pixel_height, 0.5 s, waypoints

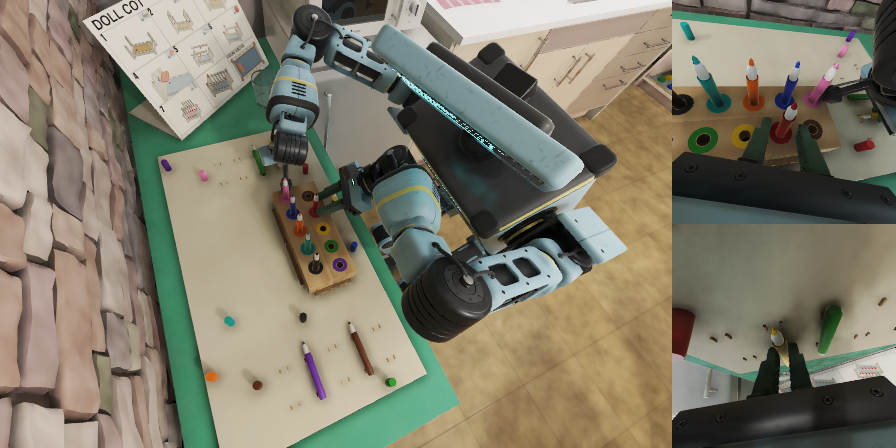R -107 687 606, -26 77 59, -92 0 -40, 13. L 24 627 404, -76 64 -8, -11 -1 99, 33. Base. Camera 719, 8 87 49, 100 -10 0

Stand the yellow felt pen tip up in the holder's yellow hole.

R284148085470520508487 L343198123489513482500 B500500500
